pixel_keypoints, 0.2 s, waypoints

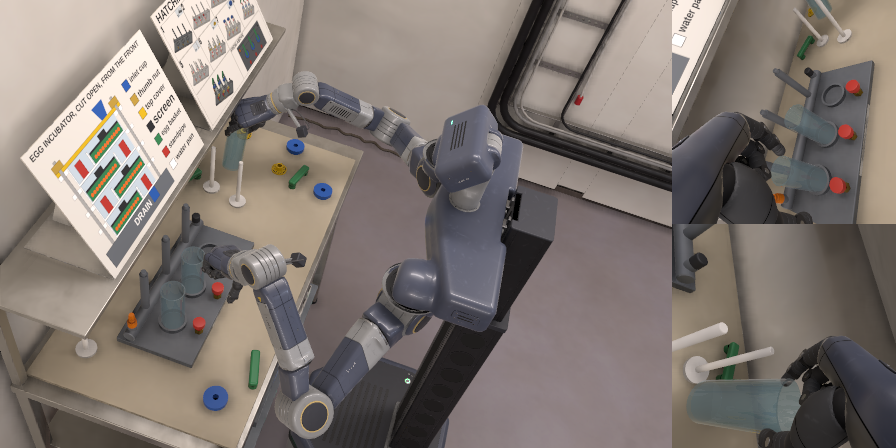R -266 -252 1892, -48 29 82, -81 20 -55, 31, tips 15 14 124, 15 77 125, 7 44 67, -9 40 59, -21 38 54. L -239 126 1484, -34 65 68, 42 75 -51, 42, tips 15 -7 124, 15 -86 125, 6 -43 74, -9 -40 66, -21 -39 59. Base. Camera 2344, 17 -64 -75

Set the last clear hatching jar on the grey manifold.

R419342486405372482393374485t502527494i503473493m500500500r500500500l501500500 L402534500392602501383571499t500500500i500501500m500500500r500500500l500500500 B500500500
